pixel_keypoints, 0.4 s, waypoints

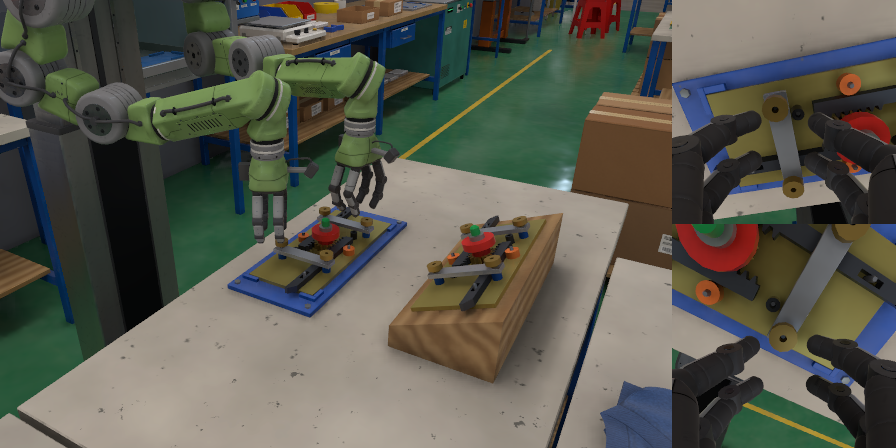R -122 11 1124, 0 89 45, 0 45 -89, 36, tips 19 -26 147, 18 26 146, -18 26 146, -18 -26 146. L 44 -42 1203, -1 89 45, -68 33 -66, 36, tips 18 26 147, 18 -26 147, -18 -26 147, -18 26 147. Base. Camera 598, 0 -89 -45

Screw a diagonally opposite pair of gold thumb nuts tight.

R432419499437498497434516502i500500500m500500500r500500500 L523391507516481504528467509t500500500i500500500m500500500r500500500 B500500500
